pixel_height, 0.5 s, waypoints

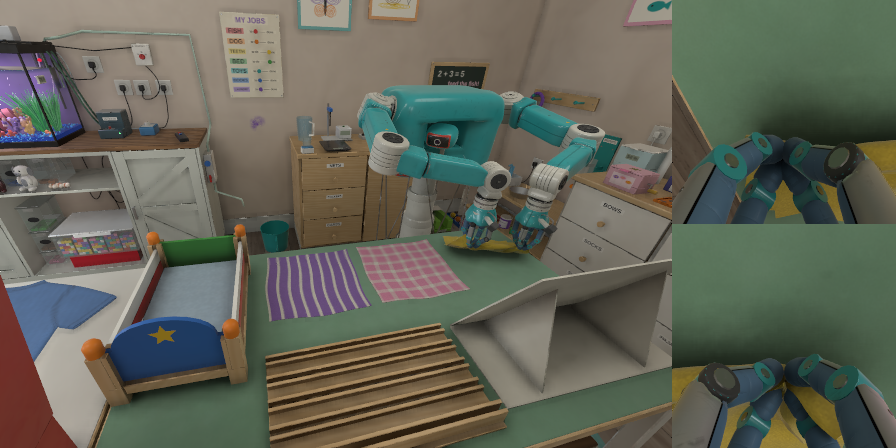R 430 502 779, -1 100 0, -65 -1 76, 6, tips 0 -10 124, 10 0 125, 0 9 124, -10 0 124. L 577 501 771, 0 100 0, -75 0 -66, 1, tips 0 7 124, 8 0 125, 0 -7 125, -6 0 123. Base. Camera 546, 1 50 87, 100 -3 0

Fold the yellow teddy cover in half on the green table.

R473232077500491499494t500520488i473500481m500475482r528500481 L521232080500491500499t500481488i472500480m500528479r524500483 B500500500
